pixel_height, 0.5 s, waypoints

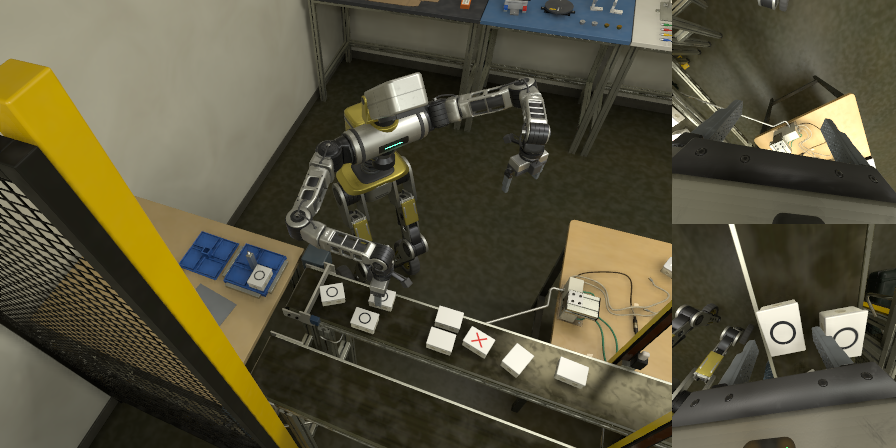R 42 1385 748, 0 100 0, -33 0 -94, 76. L 509 1199 1032, 0 100 0, 90 0 43, 110. Base. Camera 1456, -6 80 60, 100 8 0

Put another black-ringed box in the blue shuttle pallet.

R381296034500500500500 L520181257 B500500500
